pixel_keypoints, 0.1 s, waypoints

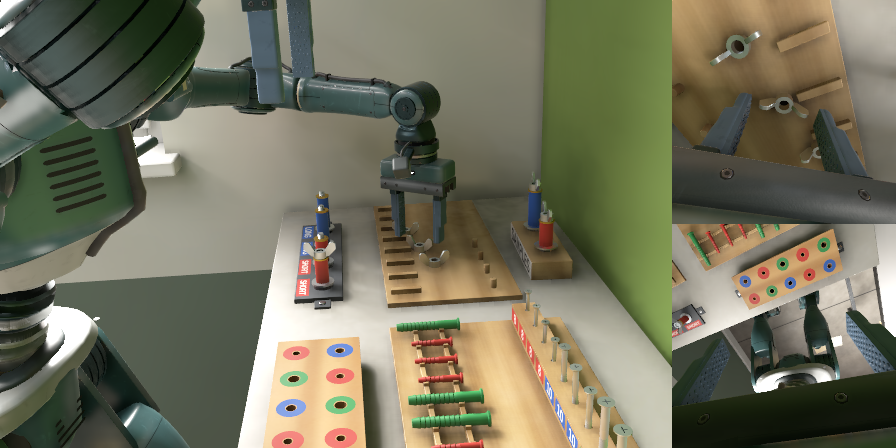R -42 -132 646, 7 93 36, -18 36 -91, 110. L 135 12 1181, 7 93 35, -82 -15 55, 60. Base. Camera 1333, -7 -93 -36

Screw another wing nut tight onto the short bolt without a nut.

R438102500 L579415504560514504604526504
